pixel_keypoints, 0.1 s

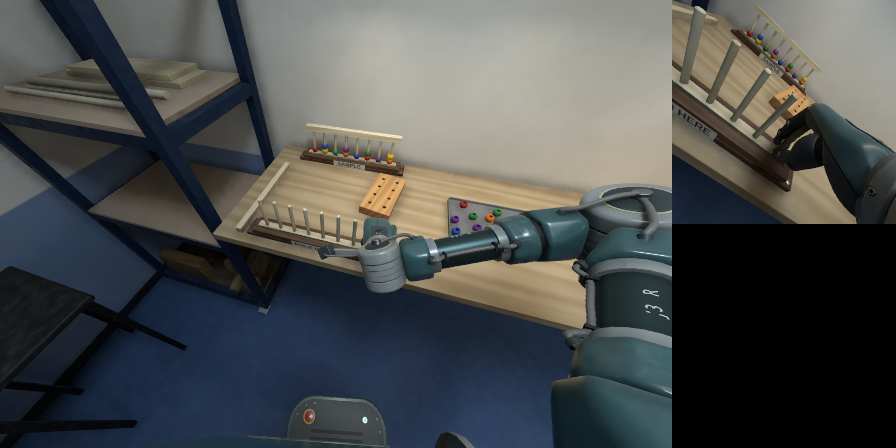R 88 53 597, 5 41 91, 15 -90 40, 3, tips 13 36 125, 24 54 125, 6 55 125, -10 41 59, -22 40 54. Base. Camera 1420, 0 -65 -76

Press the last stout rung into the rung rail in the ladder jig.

R535509526532543516532527522t500499499i500503500m500502499r500500500l500500500 B500500500
